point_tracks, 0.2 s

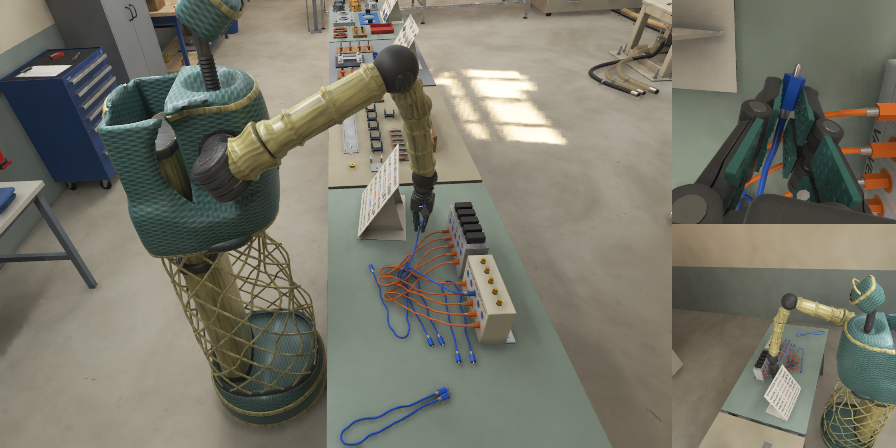R 325 2 1614, 8 71 70, 95 16 -27, 13. Base. Camera 1141, -5 -76 -65
0: (421.6, 200.0, 1.531)
1: (415.3, 222.8, 1.619)
2: (423.9, 224.2, 1.610)
base: (0.000, 0.000, 0.000)

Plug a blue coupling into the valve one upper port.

0: (423.7, 190.0, 1.503)
1: (418.5, 213.8, 1.590)
2: (424.7, 215.2, 1.582)
